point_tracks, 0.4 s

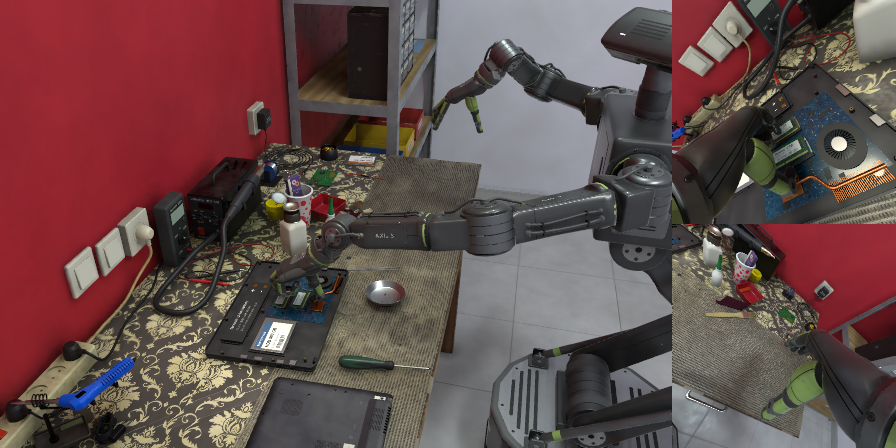R 328 -261 1695, 3 86 52, -96 -13 26, 96, tips 15 -12 123, 21 106 124, 4 106 125, -13 107 122, -28 104 102. L -87 164 1401, 0 86 52, 97 12 -20, 35, tips 13 -9 113, 16 -76 108, 6 -43 74, -10 -41 64, -21 -39 60. Camera 880, -2 -86 -52
0: (460.0, 82.9, 1.633)
1: (478.5, 128.0, 1.680)
2: (435.1, 124.3, 1.710)
3: (0.015, -0.012, 0.123)
4: (0.021, 0.106, 0.124)
5: (0.004, 0.106, 0.125)
6: (-0.013, 0.107, 0.122)
7: (-0.028, 0.104, 0.102)
10: (294.1, 251.8, 1.339)
11: (308.0, 298.5, 1.395)
12: (284.1, 295.0, 1.406)
13: (0.013, -0.009, 0.113)
14: (0.016, -0.076, 0.108)
15: (0.006, -0.043, 0.074)
16: (-0.010, -0.041, 0.064)
17: (-0.021, -0.039, 0.060)

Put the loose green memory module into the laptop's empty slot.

0: (459.7, 83.0, 1.633)
1: (478.2, 128.1, 1.680)
2: (434.8, 124.4, 1.710)
10: (296.6, 250.4, 1.333)
11: (309.4, 297.4, 1.391)
12: (284.2, 293.1, 1.401)
13: (0.016, -0.006, 0.113)
15: (0.006, -0.044, 0.073)
16: (-0.010, -0.040, 0.066)
